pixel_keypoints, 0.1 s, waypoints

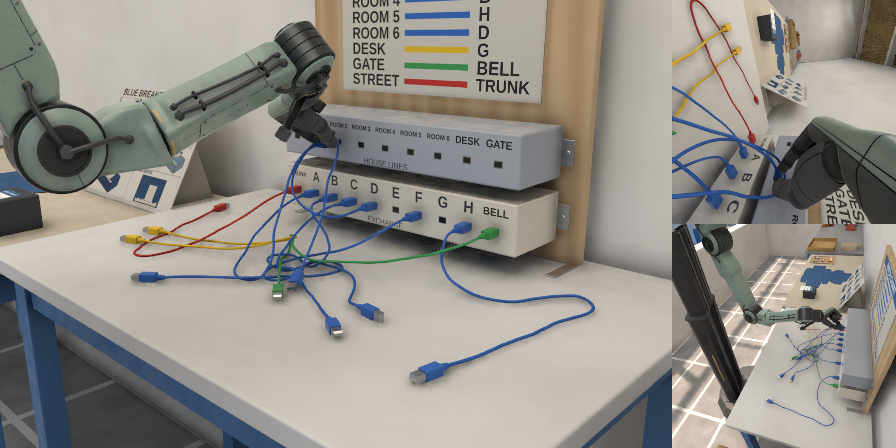R -24 -145 1200, 51 45 73, -69 -29 66, 2, tips 18 41 149, 22 69 151, 8 54 76, -14 52 68. Base. Camera 366, -2 -96 -27

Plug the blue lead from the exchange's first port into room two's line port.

R450310505493372506486369503t502509498i501490497m500500500r500500499 B500500500
